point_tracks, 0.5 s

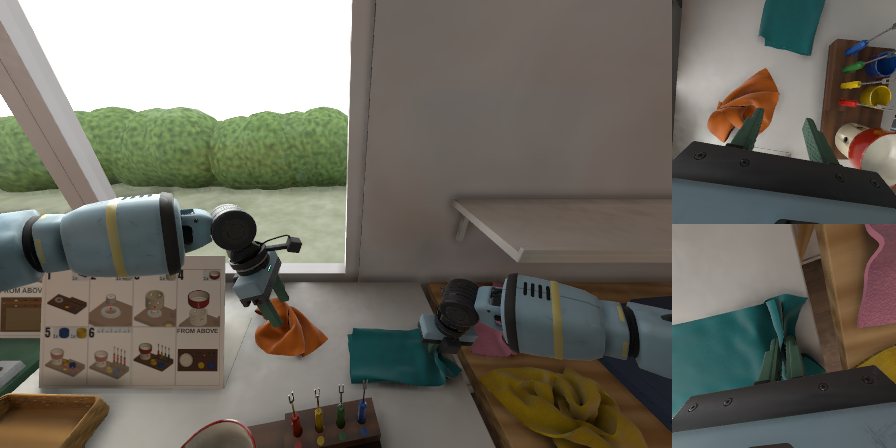R 257 324 580, 1 80 60, 100 4 -7, 8. L -120 180 479, 29 85 45, -1 47 -88, 55. Base. Head 0 29. Camera 577, 0 -88 -48
0: (447.8, 323.6, 0.507)
1: (428.7, 347.6, 0.581)
2: (439.7, 348.4, 0.579)
10: (253.6, 264.3, 0.425)
11: (274.5, 322.3, 0.446)
12: (282.6, 294.0, 0.512)
base: (0.000, 0.000, 0.000)
head: (0.000, 0.498)

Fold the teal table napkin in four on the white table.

0: (447.4, 318.8, 0.501)
1: (430.0, 344.5, 0.572)
2: (438.0, 345.1, 0.571)
10: (253.8, 264.3, 0.426)
11: (274.6, 322.2, 0.447)
12: (282.7, 294.0, 0.513)
head: (-0.002, 0.500)
